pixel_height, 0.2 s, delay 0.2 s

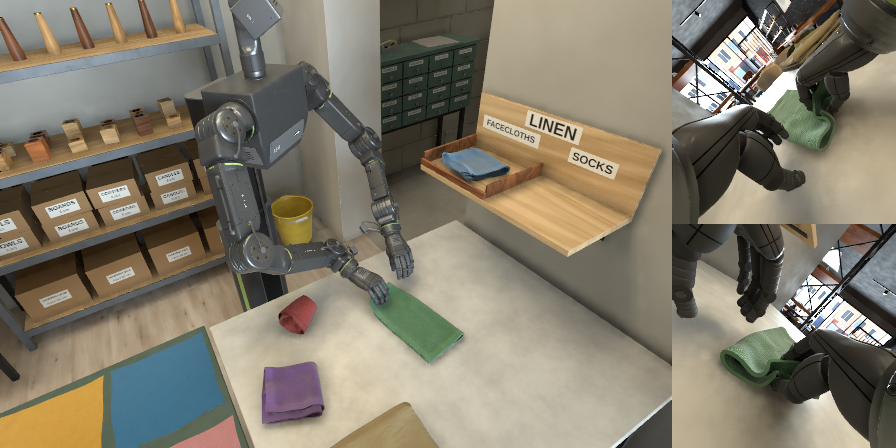R 69 888 844, 39 90 -22, 70 -44 -56, 8, tips 14 32 103, 17 52 105, 3 52 105, -11 49 102, -23 51 92. L 123 860 921, 7 96 -27, -25 28 93, 45, tips 13 -10 104, 18 -68 105, 3 -68 105, -11 -69 102, -24 -70 92. Base. Camera 907, -4 58 81, 100 8 0

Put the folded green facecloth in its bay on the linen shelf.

R383297022501498500519t499489501i500506501m500506501r501509500l500509500 L396271047500500500501t500500500i500500500m500500500r500500500l500501500 B500500500
